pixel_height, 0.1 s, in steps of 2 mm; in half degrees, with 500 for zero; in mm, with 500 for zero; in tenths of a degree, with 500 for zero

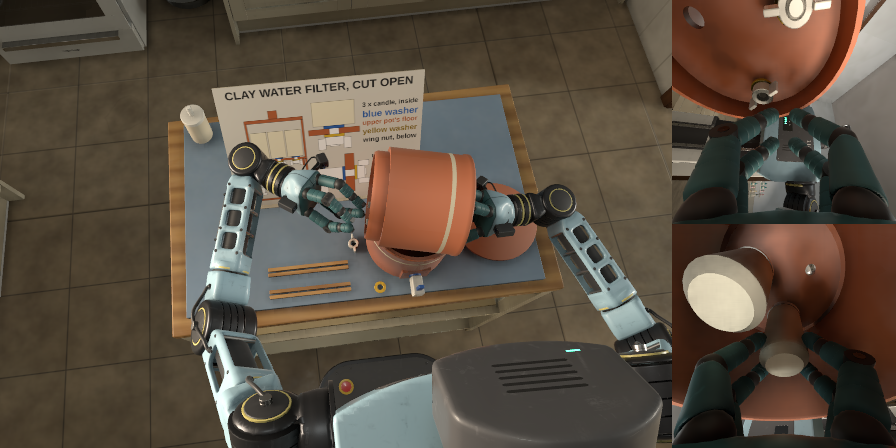R 181 852 297, -98 -13 -16, -5 92 -39, 35, tips 19 -25 131, 19 26 130, -19 24 131, -19 -24 130. L 25 821 295, 85 -15 -51, -1 -96 27, 10, tips 18 13 131, 19 -13 131, -19 -13 131, -19 13 131. Base. Camera 1941, 0 95 32, 100 0 0

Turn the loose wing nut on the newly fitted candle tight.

R438218545500500500485t499516495i502473490m503474490r502525490 L350215562486511506499t500500500i500500500m500500500r500500500 B500500500
